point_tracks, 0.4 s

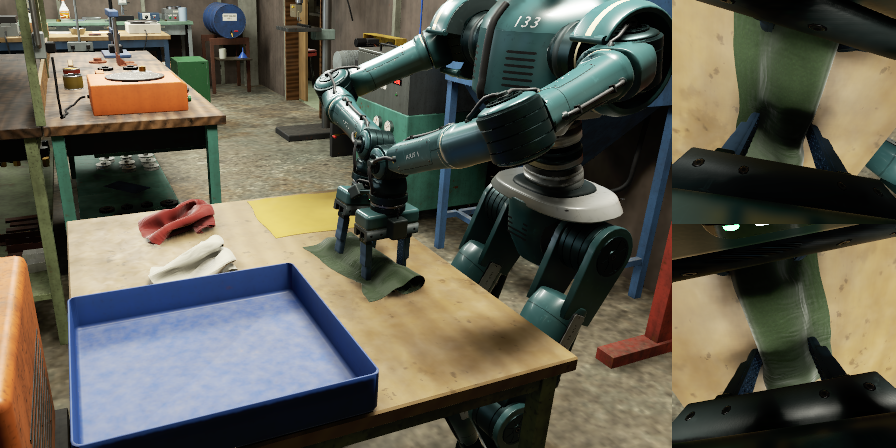R 40 45 1233, -18 94 31, -85 1 -52, 65. L 90 85 1146, -3 93 37, 88 -15 44, 66. Base. Camera 518, 2 -93 -37
0: (366.1, 188.5, 1.196)
1: (371.8, 244.5, 1.255)
2: (336.8, 245.6, 1.211)
10: (386.6, 208.1, 1.102)
11: (402.0, 263.9, 1.165)
12: (363.1, 272.2, 1.127)
base: (0.000, 0.000, 0.000)

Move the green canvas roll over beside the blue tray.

0: (355.8, 191.8, 1.189)
1: (371.2, 244.2, 1.254)
2: (335.4, 251.8, 1.214)
10: (386.6, 208.2, 1.102)
11: (401.9, 264.1, 1.165)
12: (363.0, 272.3, 1.127)
